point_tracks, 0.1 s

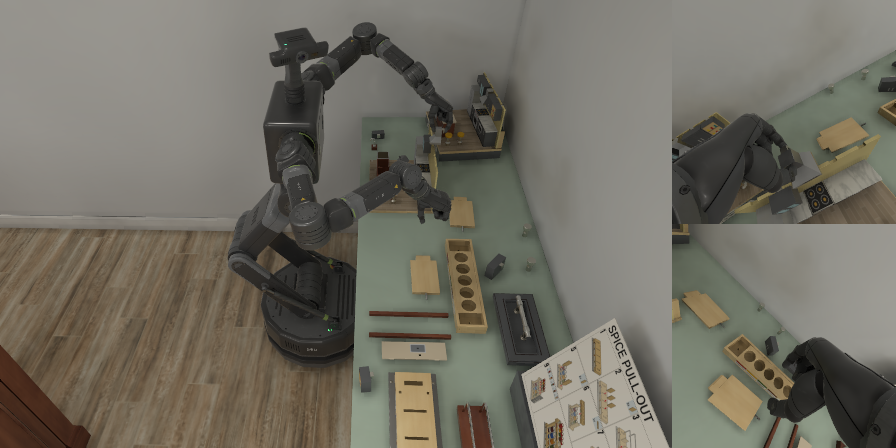R 297 -16 1519, 4 72 69, 99 -11 6, 34, tips 15 13 124, 15 80 125, 6 44 75, -10 40 66, -22 39 60. L 389 -355 1869, 1 87 49, -100 -4 9, 15, tips 15 -26 124, 15 -67 125, 6 -45 63, -10 -43 56, -22 -42 51. Base. Camera 2124, -3 -72 -69
0: (437.0, 187.3, 1.436)
1: (424.2, 218.6, 1.518)
2: (441.4, 216.7, 1.521)
3: (0.015, 0.013, 0.124)
4: (0.015, 0.080, 0.125)
5: (0.006, 0.044, 0.075)
6: (-0.010, 0.040, 0.066)
7: (-0.022, 0.039, 0.060)
10: (442.3, 96.0, 1.810)
11: (434.3, 127.8, 1.871)
12: (443.9, 128.1, 1.868)
13: (0.015, -0.026, 0.124)
14: (0.015, -0.067, 0.125)
15: (0.006, -0.045, 0.063)
16: (-0.010, -0.043, 0.056)
17: (-0.022, -0.042, 0.051)
base: (0.000, 0.000, 0.000)

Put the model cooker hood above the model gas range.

0: (436.6, 187.0, 1.436)
1: (423.9, 218.4, 1.518)
2: (441.1, 216.4, 1.521)
4: (0.015, 0.080, 0.126)
5: (0.006, 0.044, 0.074)
7: (-0.021, 0.039, 0.060)
10: (430.5, 100.0, 1.829)
11: (425.0, 132.0, 1.883)
12: (430.3, 132.1, 1.882)
13: (0.016, -0.042, 0.120)
14: (0.017, -0.052, 0.121)
15: (0.006, -0.044, 0.063)
16: (-0.010, -0.042, 0.056)
17: (-0.021, -0.042, 0.051)
